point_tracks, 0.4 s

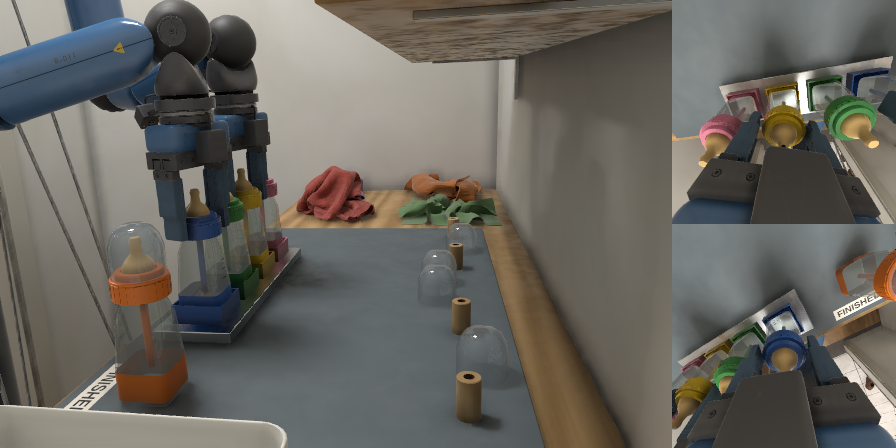R -171 -1 700, 5 97 24, -50 23 -83, 64. L -142 -43 860, 5 97 24, -50 23 -83, 64. Base. Camera 306, -5 -97 -24
0: (186.7, 124.4, 0.671)
1: (220.0, 214.9, 0.735)
2: (172.0, 230.4, 0.665)
10: (235.1, 114.9, 0.832)
11: (223.6, 200.3, 0.825)
12: (259.0, 189.9, 0.895)
base: (0.000, 0.000, 0.000)

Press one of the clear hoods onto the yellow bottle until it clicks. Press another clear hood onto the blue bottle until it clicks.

0: (186.8, 89.8, 0.660)
1: (223.2, 184.5, 0.726)
2: (170.2, 198.0, 0.649)
10: (235.5, 87.1, 0.823)
11: (222.4, 173.6, 0.812)
12: (262.0, 164.7, 0.889)
